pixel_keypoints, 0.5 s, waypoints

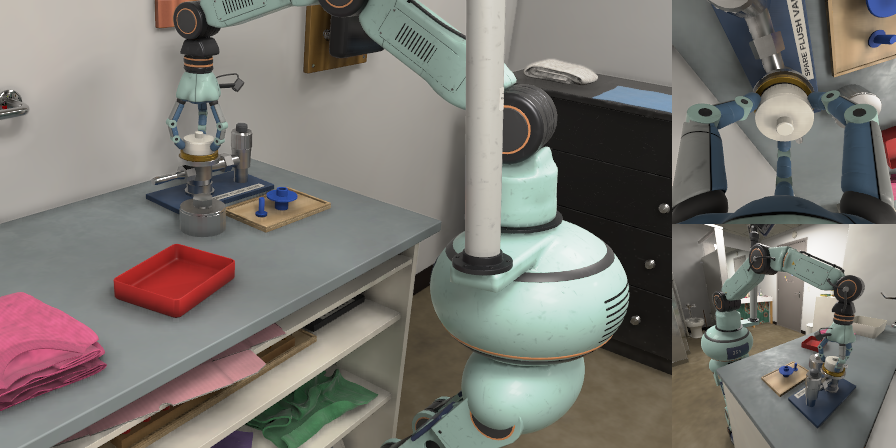R -291 -176 1581, -6 92 38, 3 38 -92, 60, tips 0 -37 146, 33 19 146, -33 19 146. Base. Camera 607, 7 -92 -39

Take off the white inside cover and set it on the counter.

R357265478360346475356358483t500510497i487493496m513492496 B500500500
